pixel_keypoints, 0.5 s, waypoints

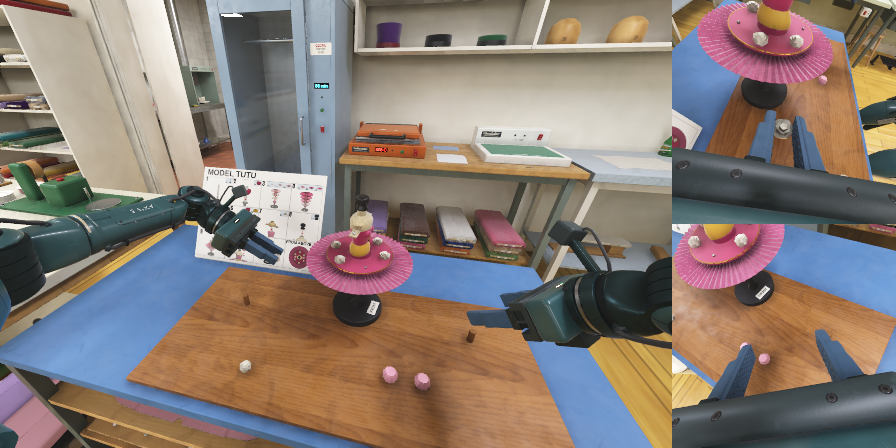R 247 132 415, -32 32 89, 89 -22 40, 70. L -137 69 595, 83 54 10, -20 47 -86, 20. Base. Camera 528, 0 -87 -48

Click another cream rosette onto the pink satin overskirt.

R744619501 L451464552493507578495501547 B500500500
